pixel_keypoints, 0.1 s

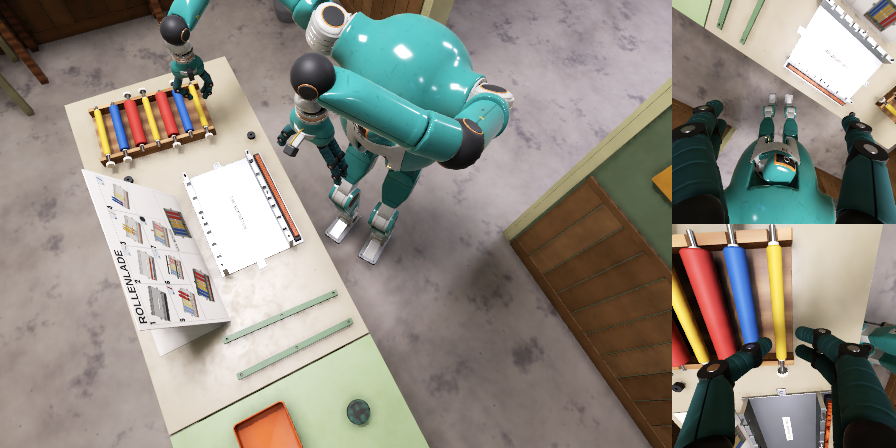R -428 -400 1292, -6 41 91, 92 -34 21, 25, tips 0 -22 146, 12 21 147, -12 20 147. L -52 -138 879, -6 41 91, -83 -52 17, 126, tips 0 75 145, 12 -74 147, -12 -74 147. Base. Camera 1147, 7 -41 -91

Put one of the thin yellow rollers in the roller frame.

R349264521350310518367303520t500500500i500500500m500500500 L475347500
